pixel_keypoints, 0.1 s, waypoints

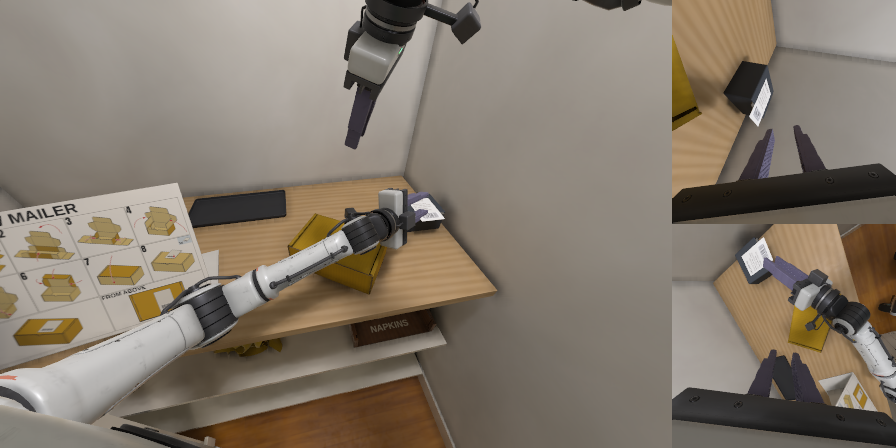R 38 -170 425, -15 42 89, -40 80 -45, 28. L 230 -54 599, 71 -29 64, -9 -94 -33, 36. Base. Head 14 41. Camera 1372, 0 -75 -66

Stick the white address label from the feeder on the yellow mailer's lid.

R538267498523354499514377499 L572523522585485545584513545 B500500500 E497500
